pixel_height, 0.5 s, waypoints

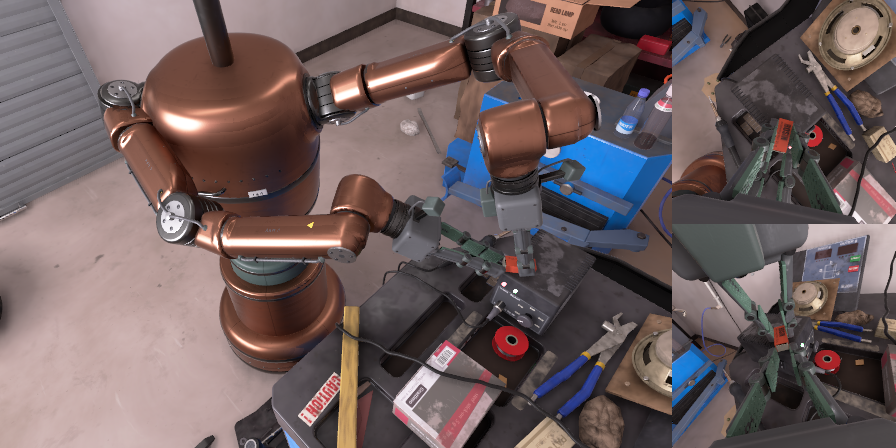R 254 608 474, 89 42 -16, -17 0 -98, 21. L 307 592 465, 33 94 -6, -18 0 -98, 22. Camera 718, -3 73 69, 100 3 0

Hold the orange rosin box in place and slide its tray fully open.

R492260111500500500494 L524258126500500500496
